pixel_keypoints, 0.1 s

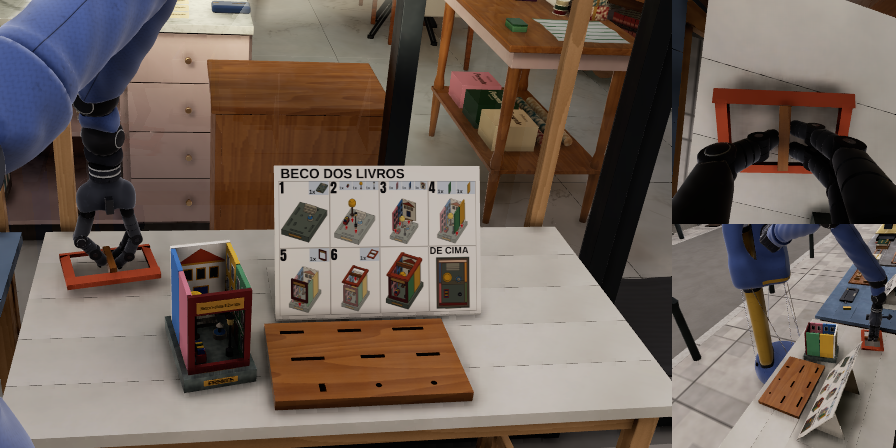R -455 64 1716, -8 87 49, 93 -11 36, 9, tips 0 -16 176, 15 15 178, -15 15 178. Base. Camera 993, 8 -87 -49

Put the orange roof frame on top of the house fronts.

R270446491269527492279525490t500515493i500486495m500489496 B500500500
